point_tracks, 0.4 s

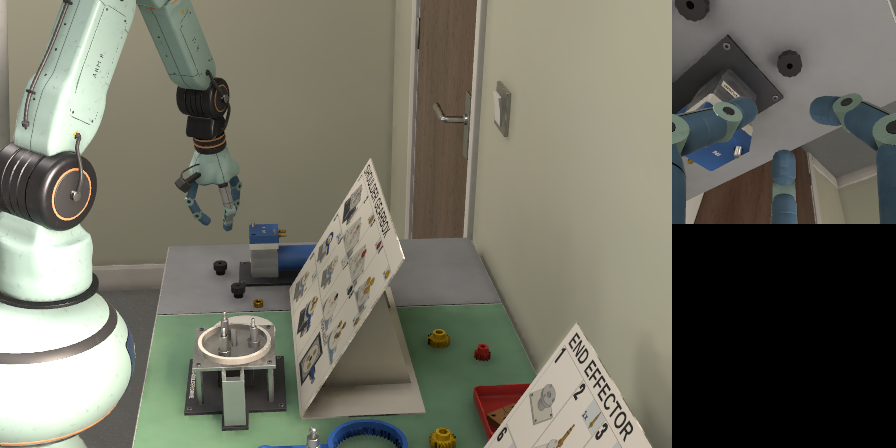R -220 -13 1917, 7 86 51, -47 -42 78, 42, tips 0 -29 146, 25 14 147, -25 14 147. Base. Camera 878, 0 -92 -40
0: (211.9, 160.6, 1.855)
1: (226.5, 223.0, 1.893)
2: (214.3, 209.6, 1.941)
3: (0.000, -0.029, 0.146)
4: (0.025, 0.014, 0.147)
5: (-0.025, 0.014, 0.147)
base: (0.000, 0.000, 0.000)

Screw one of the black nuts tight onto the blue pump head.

0: (215.4, 188.5, 1.894)
1: (227.1, 251.2, 1.920)
2: (210.3, 240.6, 1.965)
